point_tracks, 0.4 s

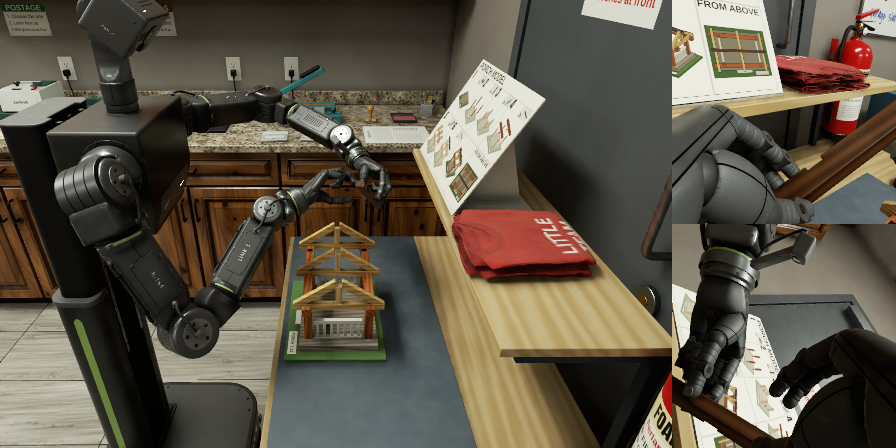R 32 -79 1076, 97 18 17, 14 -97 21, 30, tips 13 18 104, 20 61 106, 5 61 105, -9 34 56, -18 33 50. L 90 -70 1137, -11 92 -37, -93 4 36, 17, tips 14 -27 105, 18 -57 107, 3 -55 105, -8 -34 56, -18 -33 50. Base. Camera 812, 0 -87 -50
0: (298.6, 179.0, 1.055)
1: (347.4, 199.5, 1.070)
2: (350.3, 179.2, 1.081)
3: (0.013, 0.018, 0.104)
4: (0.020, 0.061, 0.106)
5: (0.005, 0.061, 0.105)
6: (-0.009, 0.034, 0.056)
7: (-0.018, 0.033, 0.050)
10: (375.0, 152.7, 1.181)
11: (364.3, 195.1, 1.143)
12: (378.6, 194.3, 1.130)
13: (0.014, -0.027, 0.105)
14: (0.018, -0.057, 0.107)
15: (0.003, -0.055, 0.105)
16: (-0.008, -0.034, 0.056)
17: (-0.018, -0.033, 0.050)
base: (0.000, 0.000, 0.000)

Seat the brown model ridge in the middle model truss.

0: (299.4, 179.2, 1.056)
1: (348.2, 199.4, 1.071)
2: (351.1, 179.0, 1.082)
3: (0.013, 0.018, 0.105)
5: (0.005, 0.060, 0.105)
7: (-0.018, 0.033, 0.051)
10: (374.7, 153.3, 1.180)
11: (366.9, 195.6, 1.139)
12: (375.4, 195.1, 1.131)
13: (0.015, -0.032, 0.104)
14: (0.018, -0.054, 0.107)
15: (0.003, -0.054, 0.105)
16: (-0.008, -0.033, 0.055)
17: (-0.017, -0.033, 0.050)
